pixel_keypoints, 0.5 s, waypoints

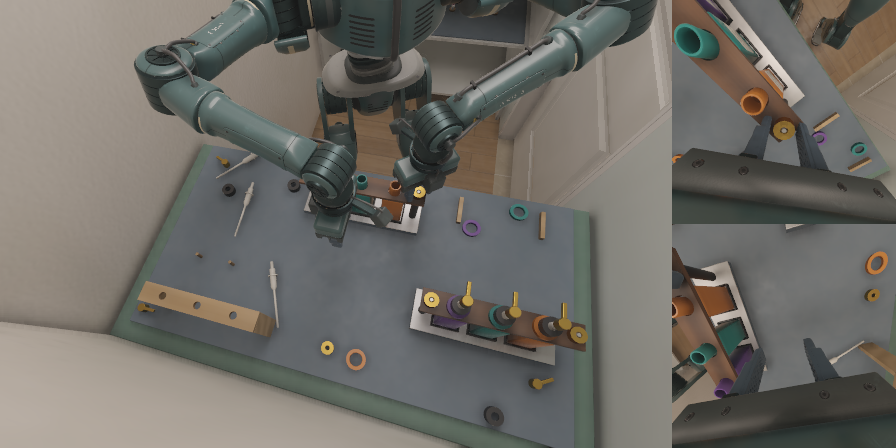R 10 7 655, 9 39 92, -26 90 -36, 54. L 176 -69 706, 9 39 91, 92 -37 7, 35. Base. Camera 783, -9 -39 -91

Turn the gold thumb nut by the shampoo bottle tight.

R498463499 L590403500591452492571448507 B500500500
